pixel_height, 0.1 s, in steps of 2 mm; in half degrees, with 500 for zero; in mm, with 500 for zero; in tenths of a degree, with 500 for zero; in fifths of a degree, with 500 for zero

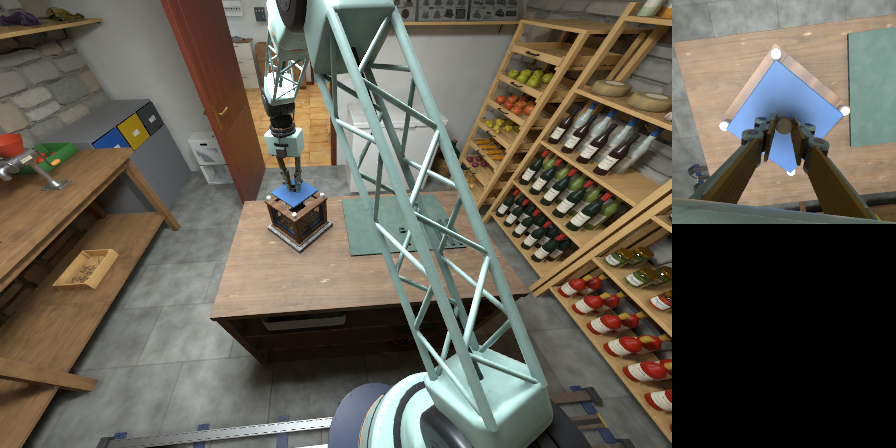R -184 595 787, 1 100 0, 98 -1 -18, 26. Base. Head -5 47. Camera 1707, 0 73 68, 100 0 0

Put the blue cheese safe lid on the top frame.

R293188548500500502474 B500500500 E500500
